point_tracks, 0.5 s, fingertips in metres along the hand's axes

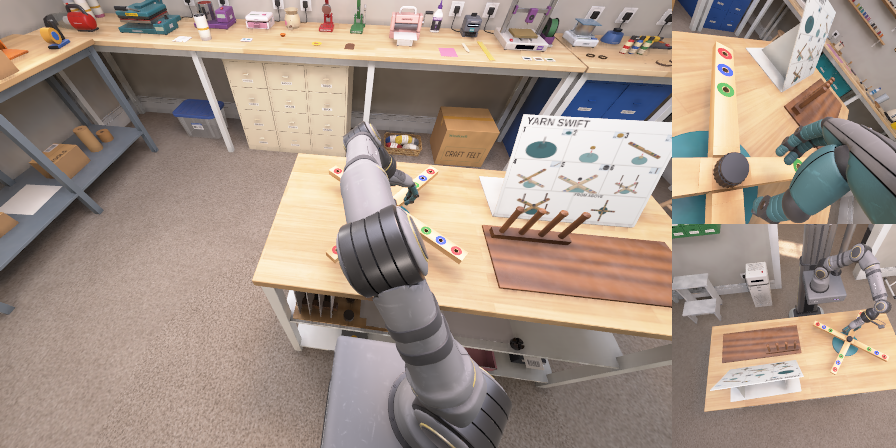R 159 -65 695, 0 61 79, 100 0 0, 46, tips 13 10 104, 20 69 106, 5 69 105. Base. Head 8 52. Camera 644, 0 -62 -79
0: (404.1, 163.0, 0.600)
1: (382.2, 198.8, 0.694)
2: (407.0, 198.8, 0.695)
3 thumb: (0.013, 0.010, 0.104)
4 index: (0.020, 0.069, 0.106)
5 middle: (0.005, 0.069, 0.105)
base: (0.000, 0.000, 0.000)
head: (0.139, 0.908)

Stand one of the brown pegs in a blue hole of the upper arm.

0: (404.3, 163.0, 0.600)
1: (382.4, 198.8, 0.694)
2: (407.1, 198.7, 0.694)
3 thumb: (0.012, 0.010, 0.104)
base: (0.000, -0.036, 0.000)
